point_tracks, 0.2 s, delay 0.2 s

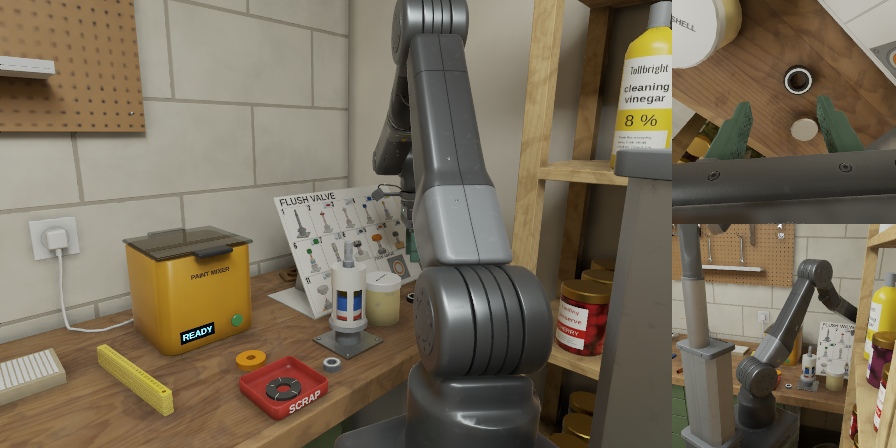R 186 72 1011, 0 98 20, 1 -20 98, 57. Base. Camera 417, 0 -98 -21
0: (413.0, 203.7, 0.986)
1: (413.9, 256.8, 0.973)
2: (408.6, 248.2, 1.048)
base: (0.000, 0.000, 0.000)

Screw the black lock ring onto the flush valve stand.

0: (416.7, 232.7, 1.019)
1: (418.2, 284.5, 1.007)
2: (411.5, 274.0, 1.082)
